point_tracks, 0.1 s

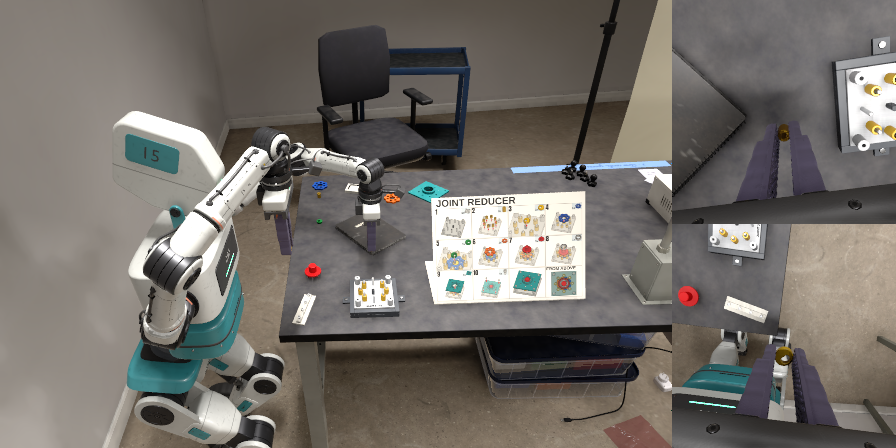R -114 50 1111, 6 81 58, -3 58 -81, 20. L 108 64 1464, 6 81 58, -2 58 -81, 13. Base. Camera 990, -6 -82 -57
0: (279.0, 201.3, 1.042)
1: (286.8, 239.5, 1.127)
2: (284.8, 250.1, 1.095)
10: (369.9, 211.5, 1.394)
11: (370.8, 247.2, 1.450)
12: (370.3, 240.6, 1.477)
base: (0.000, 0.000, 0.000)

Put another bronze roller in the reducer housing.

0: (279.0, 201.4, 1.041)
1: (286.2, 242.2, 1.119)
2: (285.2, 247.5, 1.103)
10: (370.5, 223.3, 1.346)
11: (371.4, 258.5, 1.408)
12: (371.1, 254.2, 1.424)
